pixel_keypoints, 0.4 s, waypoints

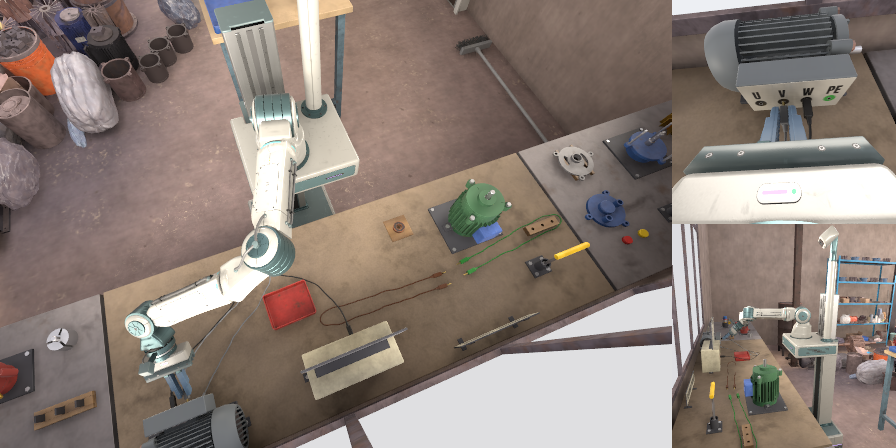R -397 435 850, 27 92 28, -93 32 -16, 12. Base. Camera 1044, 2 -40 -92

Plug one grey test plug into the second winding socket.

R331702493353756491346761493 B500500499
